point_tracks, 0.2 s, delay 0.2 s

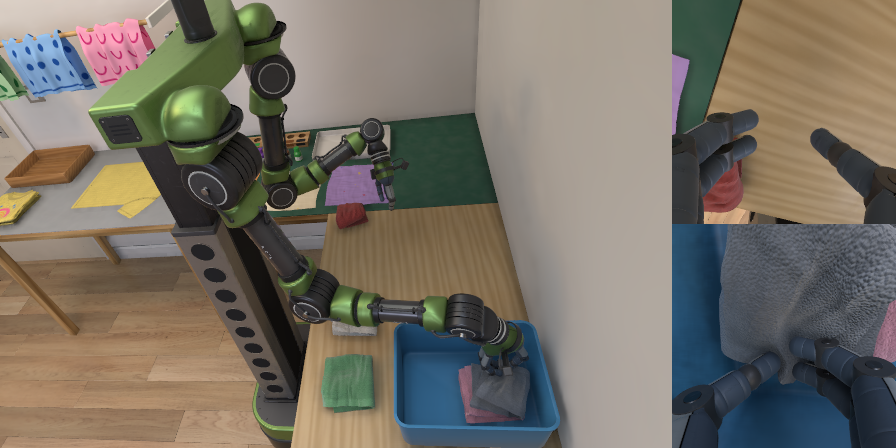R 394 336 1053, 27 72 64, -96 19 19, 8, tips 0 -12 143, 12 13 145, -12 13 145. L 172 -75 1476, 19 77 61, 23 57 -79, 42, tips 0 30 145, 12 -29 147, -12 -29 147. Base. Camera 1062, -17 -73 -66
0: (500.7, 337.7, 0.976)
1: (508.5, 365.0, 1.050)
2: (496.4, 366.5, 1.056)
3: (0.000, -0.012, 0.143)
4: (0.012, 0.013, 0.145)
5: (-0.012, 0.013, 0.145)
10: (382.6, 169.5, 1.403)
11: (390.1, 205.2, 1.451)
12: (384.1, 195.4, 1.500)
13: (0.000, 0.030, 0.145)
14: (0.012, -0.029, 0.147)
15: (-0.012, -0.029, 0.147)
base: (0.000, 0.000, 0.000)

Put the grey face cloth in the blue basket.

0: (500.6, 336.9, 0.974)
1: (506.8, 364.5, 1.049)
2: (497.9, 365.6, 1.053)
3: (0.000, -0.009, 0.142)
4: (0.012, 0.009, 0.144)
5: (-0.012, 0.010, 0.145)
10: (382.6, 169.5, 1.403)
11: (390.2, 205.3, 1.451)
12: (384.1, 195.4, 1.500)
13: (0.000, 0.031, 0.145)
